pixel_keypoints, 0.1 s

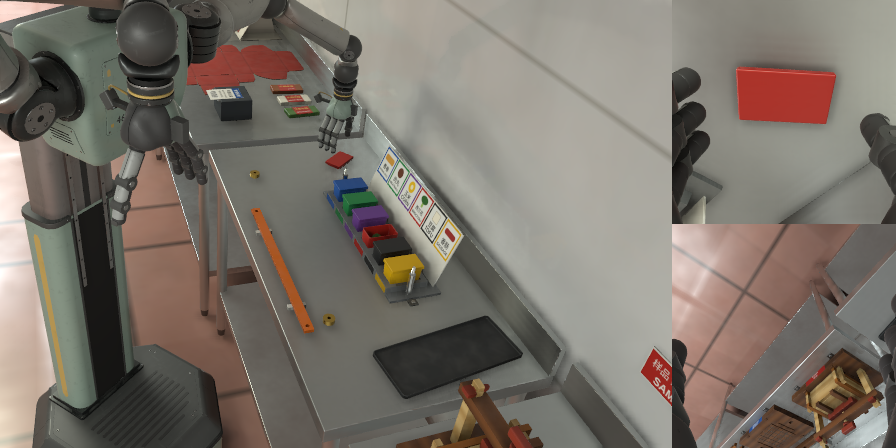R -259 -48 968, -11 81 58, 49 -46 74, 126, tips 0 -75 145, 23 74 147, 0 74 147, -23 74 147. L 6 -271 2131, -11 80 59, 54 -45 71, 102, tips 0 61 145, 23 -59 147, 0 -59 147, -23 -59 147. Base. Camera 1101, 11 -81 -58

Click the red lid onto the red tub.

R317338500285483500354419500i500500500m500500500r500500500 L507329503513369505491391502t500500501i500500500m500500500r500500500 B500500500
